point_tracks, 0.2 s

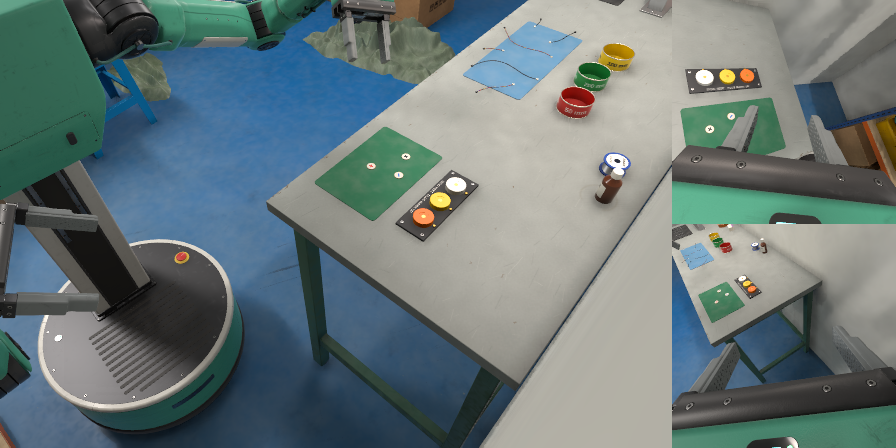R -286 41 563, 84 10 53, 32 70 -64, 110. L 61 -312 910, 11 99 0, -89 10 -44, 60. Camera 1579, -3 -63 -78
0: (-46.4, 252.1, 0.500)
1: (85.4, 219.3, 0.605)
2: (84.6, 305.1, 0.522)
10: (360.7, -10.5, 0.911)
11: (349.0, 52.8, 0.893)
12: (386.1, 55.1, 0.928)

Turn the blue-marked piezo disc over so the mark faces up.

0: (-46.3, 252.3, 0.500)
1: (85.5, 219.3, 0.605)
2: (84.8, 305.1, 0.522)
10: (366.5, 11.5, 0.921)
11: (363.9, 77.4, 0.920)
12: (389.4, 75.6, 0.950)
